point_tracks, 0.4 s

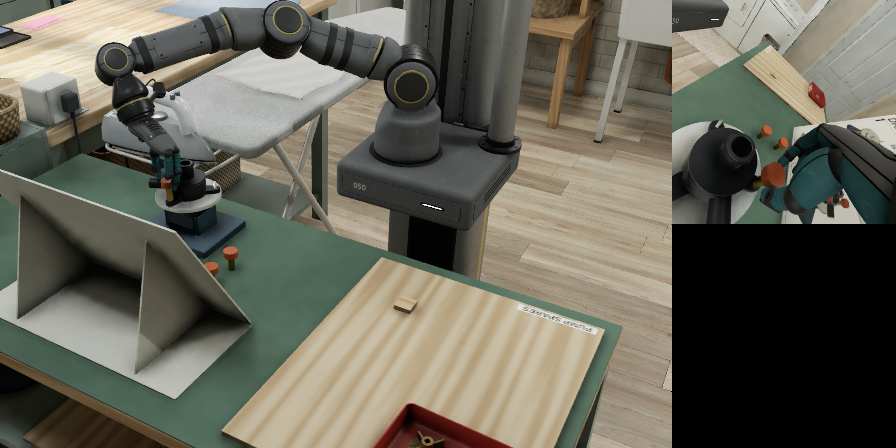R -300 -78 1381, -2 85 53, 70 39 -60, 17, tips 12 18 105, 13 60 106, 5 36 62. Base. Camera 811, 1 -85 -53
0: (158.7, 116.8, 1.318)
1: (159.8, 175.4, 1.393)
2: (171.8, 182.9, 1.370)
3: (0.012, 0.018, 0.105)
4: (0.013, 0.060, 0.106)
5: (0.005, 0.036, 0.062)
base: (0.000, 0.000, 0.000)

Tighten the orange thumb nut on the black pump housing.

0: (158.6, 117.1, 1.319)
1: (159.6, 175.8, 1.394)
2: (173.2, 182.6, 1.373)
3: (0.012, 0.019, 0.105)
4: (0.012, 0.060, 0.105)
